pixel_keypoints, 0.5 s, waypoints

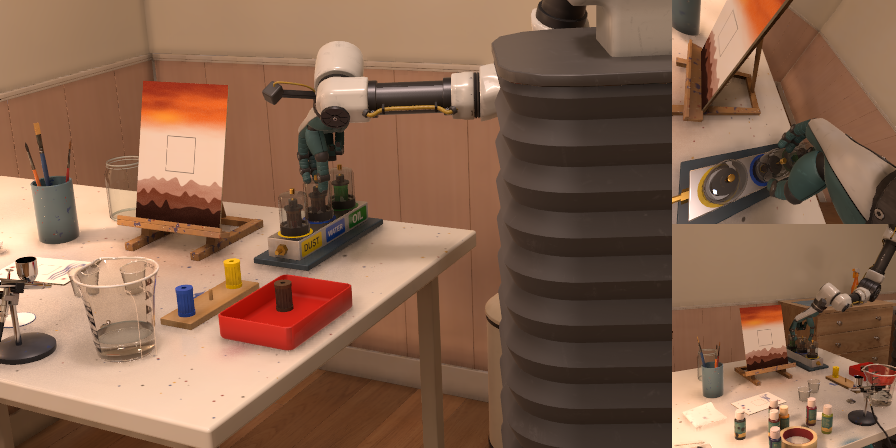R -30 -72 1842, 5 95 30, -30 -27 92, 48, tips 16 15 125, 24 78 126, 7 79 125, -10 40 65, -21 39 59. Base. Camera 1338, -6 -95 -31

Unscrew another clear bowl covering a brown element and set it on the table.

R475328500471443503489427498t500500500i500499500m500500500r500500500l500500500 B500500500
